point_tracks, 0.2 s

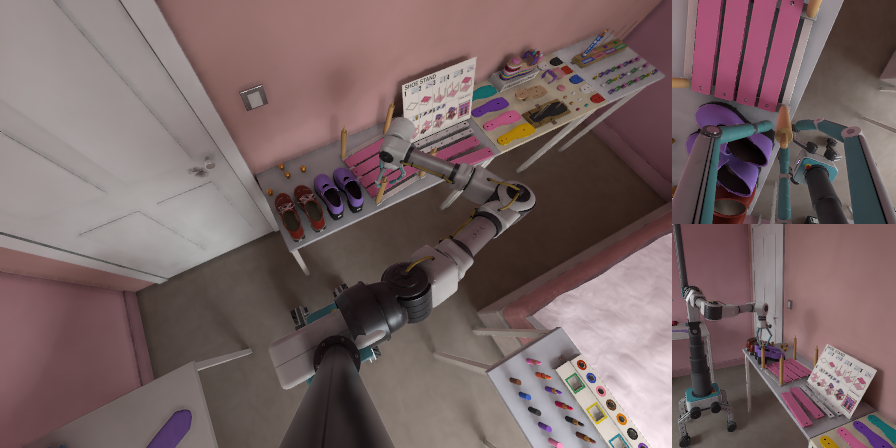R 202 -180 1104, 1 36 93, 31 89 -34, 41, tips 0 -27 199, 23 14 199, -23 14 199. Base. Camera 1171, 0 -36 -93
0: (388.6, 163.5, 0.992)
1: (380.6, 173.8, 1.114)
2: (386.1, 186.0, 1.093)
3: (0.000, -0.027, 0.199)
4: (0.023, 0.014, 0.199)
5: (-0.023, 0.014, 0.199)
base: (0.000, 0.000, 0.000)

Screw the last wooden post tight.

0: (388.6, 163.5, 0.991)
1: (381.6, 175.8, 1.110)
2: (384.9, 184.0, 1.096)
3: (0.000, -0.016, 0.199)
4: (0.014, 0.008, 0.199)
5: (-0.013, 0.008, 0.199)
